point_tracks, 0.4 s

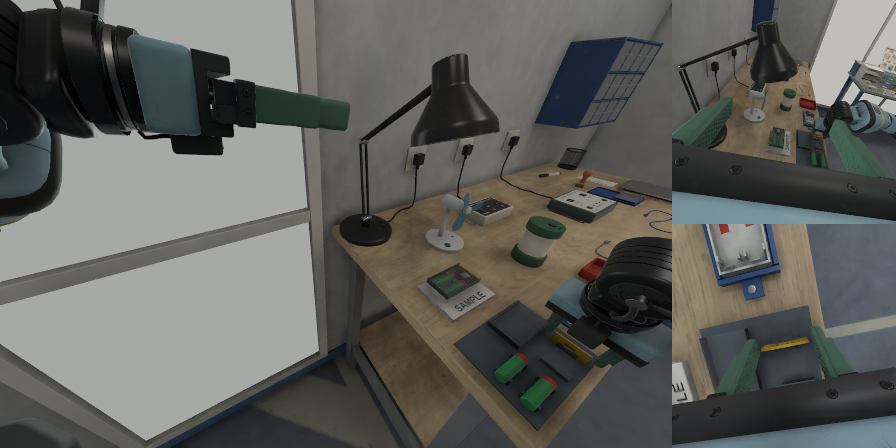R 423 207 394, 30 70 65, 47 49 -74, 59. L -31 -114 222, 86 -12 50, 49 46 -74, 110. Base. Camera 421, 0 -84 -55
0: (609.7, 309.9, 0.316)
1: (549.2, 322.4, 0.423)
2: (606.0, 361.7, 0.365)
10: (149.7, 85.3, 0.163)
11: (335.6, 114.9, 0.174)
12: (282.8, 103.6, 0.270)
base: (0.000, 0.000, 0.000)

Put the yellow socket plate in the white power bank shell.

0: (608.7, 310.4, 0.317)
1: (561.6, 331.7, 0.409)
2: (589.3, 351.0, 0.380)
